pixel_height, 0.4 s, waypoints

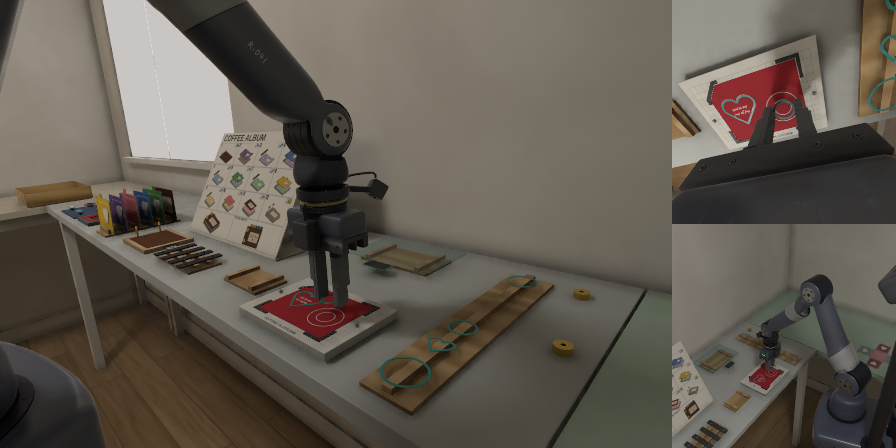R -22 235 514, 1 100 0, 69 -1 -72, 29. Base. Camera 284, -2 25 97, 100 6 0

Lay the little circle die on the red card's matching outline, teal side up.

R324301037500500501497 B500500500
